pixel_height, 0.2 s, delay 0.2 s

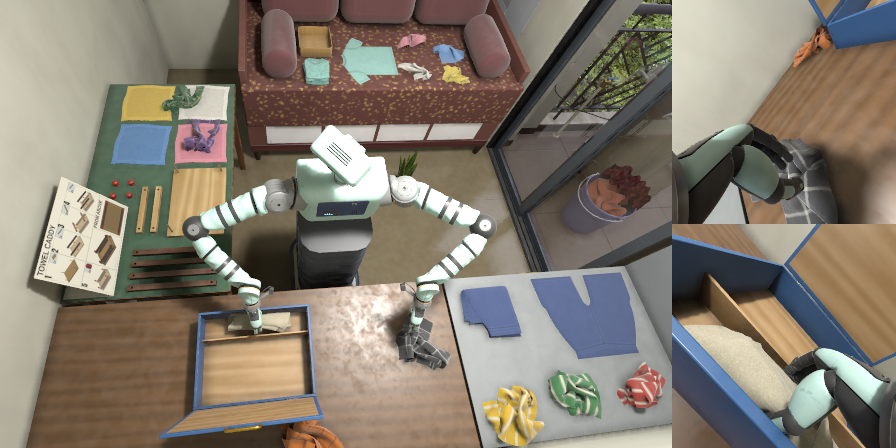R -167 1520 319, 0 100 5, 13 5 -99, 39, tips 13 9 104, 18 61 105, 3 60 106. L 428 1437 327, 1 100 9, 7 -9 99, 22, tips 13 -22 104, 18 -57 105, 4 -57 105. Base. Camera 1580, 8 89 45, 100 -9 0

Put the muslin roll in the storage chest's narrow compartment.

R258322053500500500486t501524496i500486496m500491497 L409318143500500500501t500499501i500500500m500500500 B500500500
